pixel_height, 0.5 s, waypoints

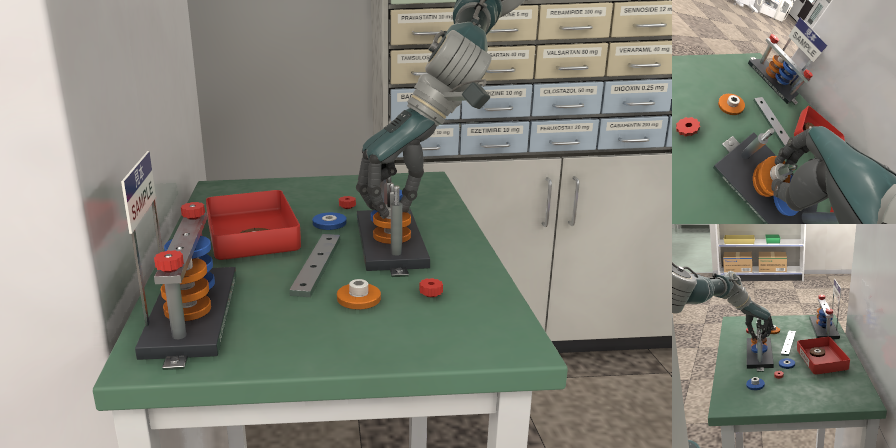R 73 339 918, 1 100 0, -97 1 -25, 17, tips 14 30 124, 24 63 126, 6 62 125, -10 43 56, -22 42 51. Camera 406, -1 37 93, 100 3 0

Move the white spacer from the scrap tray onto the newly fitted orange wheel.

R392174107500492501533t501483501i500517500m501521500r500498506l501498505
